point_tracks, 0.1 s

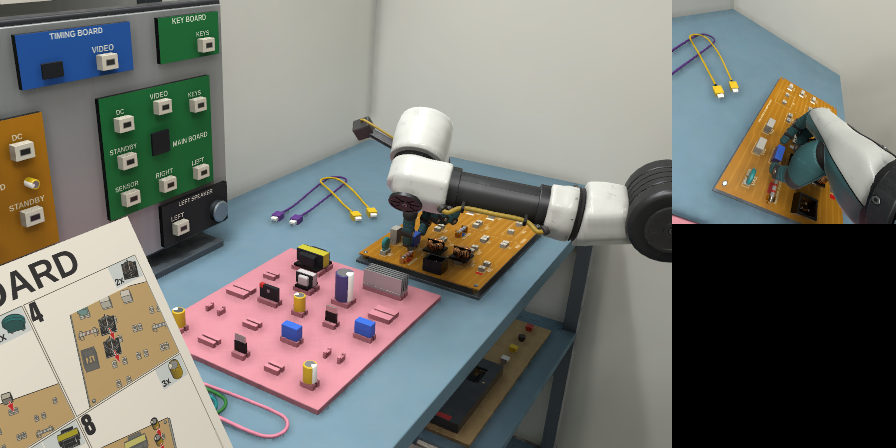R 126 14 1104, -17 85 50, 57 -33 75, 19, tips 16 23 124, 16 71 126, 6 43 70, -10 40 60, -22 41 54. Base. Camera 489, 3 -92 -40
0: (434.0, 164.4, 1.044)
1: (409.2, 236.4, 1.090)
2: (421.2, 227.9, 1.119)
3: (0.016, 0.023, 0.124)
4: (0.016, 0.071, 0.126)
5: (0.006, 0.043, 0.070)
6: (-0.010, 0.040, 0.060)
7: (-0.022, 0.041, 0.054)
base: (0.000, 0.000, 0.000)

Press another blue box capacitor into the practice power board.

0: (433.6, 163.4, 1.043)
1: (408.8, 235.6, 1.089)
2: (420.8, 227.1, 1.118)
3: (0.015, 0.023, 0.124)
4: (0.015, 0.070, 0.126)
5: (0.006, 0.043, 0.073)
6: (-0.010, 0.040, 0.062)
7: (-0.021, 0.039, 0.058)
